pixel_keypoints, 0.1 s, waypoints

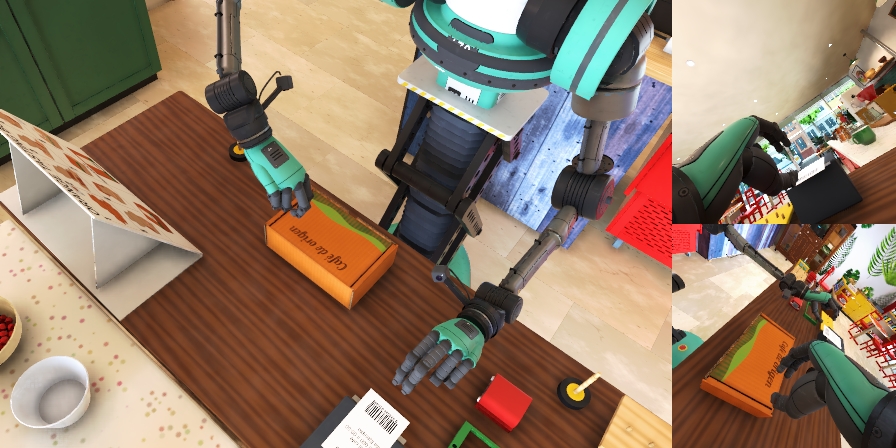R -86 -41 930, -5 61 79, 76 54 -37, 29, tips 15 24 124, 23 69 125, 6 69 125, -10 40 66, -21 39 60. L 106 234 760, -67 74 -7, 25 31 92, 36, tips 15 -21 125, 24 -73 125, 6 -73 125, -10 -40 66, -21 -40 60. Base. Camera 1750, 6 -60 -80

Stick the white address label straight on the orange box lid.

R451394500445455499461473501t500500500i501500500m501500500r500500500l500500500 L611664521563753524558753521t500500500l499500499 B500500500
